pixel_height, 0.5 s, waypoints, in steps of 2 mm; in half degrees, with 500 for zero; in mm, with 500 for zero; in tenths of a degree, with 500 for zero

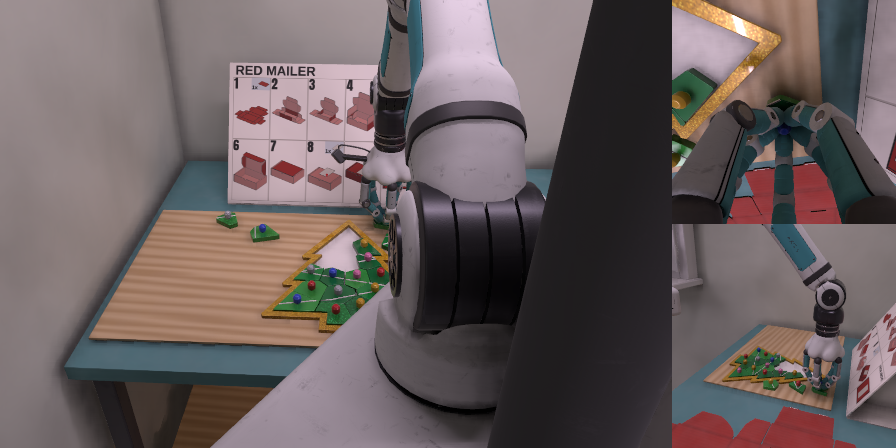R 100 595 948, 0 100 0, 92 0 39, 10, tips 0 -13 146, 12 -4 147, 8 11 146, -8 11 146, -12 -4 146. Base. Camera 1412, 0 55 84, 100 0 0

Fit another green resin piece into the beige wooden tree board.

R378197432500475500490t500503498i494502496m497496497r503496498l506502496 B500500500
